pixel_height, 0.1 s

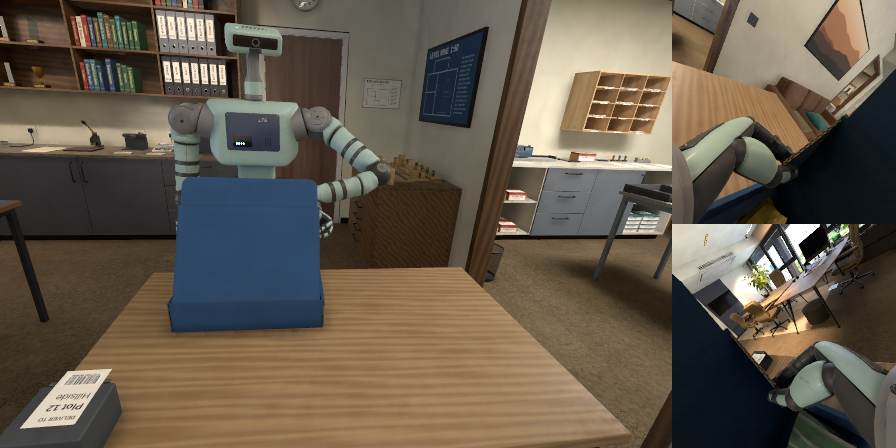R -383 352 823, 50 22 -84, -86 25 -45, 4, tips 11 28 105, 17 44 106, 4 46 106. L -39 347 858, -27 21 -94, -95 -24 22, 3, tips 10 -29 104, 18 -43 106, 5 -46 107. Base. Camera 566, 2 35 94, 100 -5 0

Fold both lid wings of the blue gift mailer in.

R193235202502493499496t503516495i500487495m500495498 L314234208502507502497t507487496i498514494m499512494 B500500500
